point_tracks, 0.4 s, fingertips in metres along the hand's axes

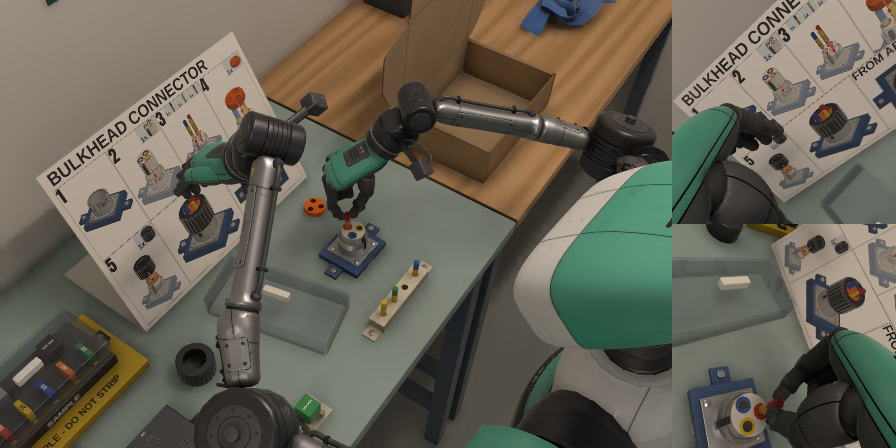R 19 -19 1305, -1 65 76, -98 16 -14, 0, tips 15 38 124, 16 57 125, 7 45 63, -10 42 56, -22 42 51. L -148 -32 1116, 0 64 76, 78 48 -40, 96, tips 15 12 123, 21 -106 124, 4 -106 125, -13 -107 122, -28 -104 102. Camera 1079, 0 -64 -77
0: (348.2, 159.7, 1.214)
1: (352.7, 210.5, 1.307)
2: (340.9, 212.4, 1.304)
3 thumb: (0.015, 0.038, 0.124)
4 index: (0.016, 0.057, 0.125)
5 middle: (0.007, 0.045, 0.063)
6 ring: (-0.010, 0.042, 0.056)
7 little: (-0.022, 0.042, 0.051)
10: (220.8, 138.4, 1.025)
11: (260.7, 220.1, 1.093)
12: (200.3, 181.6, 1.140)
13 thumb: (0.015, 0.012, 0.123)
14 index: (0.021, -0.106, 0.124)
15 middle: (0.004, -0.106, 0.125)
16 ring: (-0.013, -0.107, 0.122)
17 little: (-0.028, -0.104, 0.102)

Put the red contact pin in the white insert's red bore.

0: (348.5, 164.5, 1.222)
1: (353.0, 214.8, 1.315)
2: (341.2, 216.7, 1.312)
3 thumb: (0.016, 0.050, 0.120)
4 index: (0.018, 0.046, 0.120)
5 middle: (0.007, 0.045, 0.062)
7 little: (-0.021, 0.042, 0.051)
10: (220.8, 138.4, 1.025)
11: (260.7, 220.2, 1.093)
12: (200.4, 181.6, 1.140)
